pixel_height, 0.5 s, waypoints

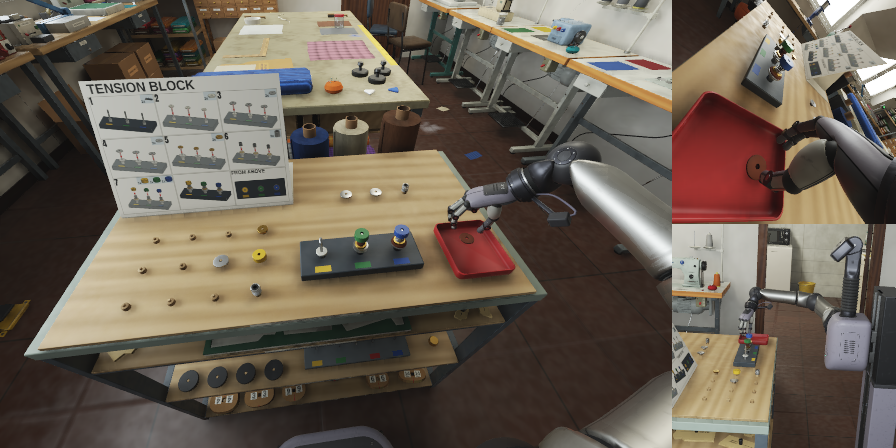R 287 420 387, -2 100 1, -94 -2 33, 40, tips 13 13 105, 20 66 106, 5 66 105, -8 34 55. Base. Head -7 47. Camera 472, 0 73 68, 100 0 0

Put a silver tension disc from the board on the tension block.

R380192062500511501499t500500500i500500500m500500500r500500500 B500500500
